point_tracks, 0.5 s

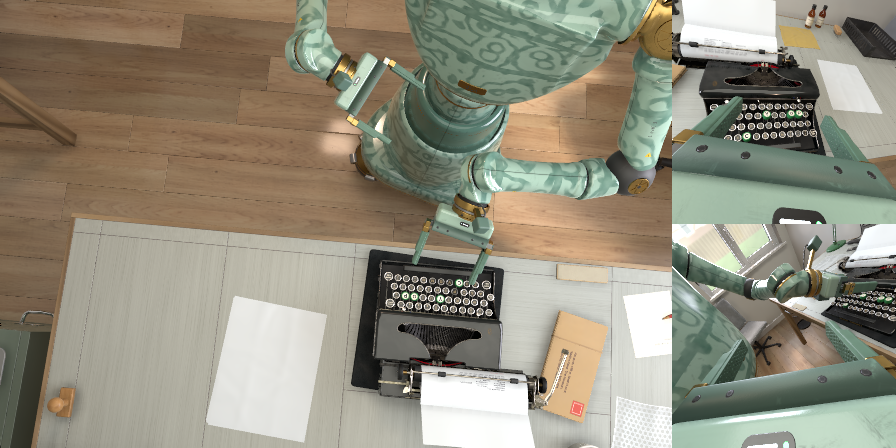R 126 -215 1158, 84 51 17, -53 84 12, 110. L 220 88 1216, -30 89 35, -94 -34 6, 110. Base. Camera 1384, 0 -18 -98
0: (348.4, 76.8, 1.138)
1: (419.1, 82.2, 1.151)
2: (382.2, 140.1, 1.166)
10: (465.9, 213.7, 1.175)
11: (413.2, 255.7, 1.220)
12: (474.2, 277.7, 1.213)
base: (0.000, 0.000, 0.000)

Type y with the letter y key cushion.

done
